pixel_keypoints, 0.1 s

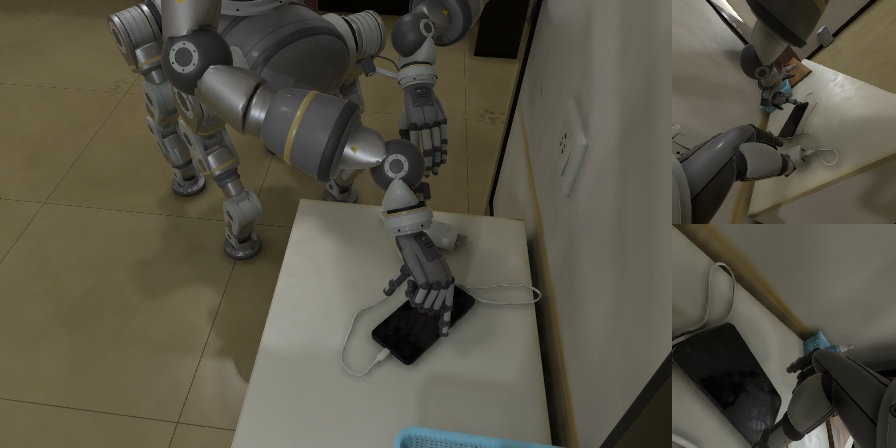R 111 119 820, -26 85 45, 70 49 -52, 61, tips 13 -10 103, 13 89 104, 5 36 62, -8 33 55, -18 33 50. L 131 -112 992, 2 84 54, -11 -53 84, 26, tips 20 -51 94, 17 -89 104, 3 -90 105, -11 -90 102, -24 -87 86. Camera 704, 0 -72 -70

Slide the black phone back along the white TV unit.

R618508515563593506607642506t500500500i500500500m500500500r500500500l500500499 L580297501573392498578408503t500500500i500500501m500500500r500500500l500499500
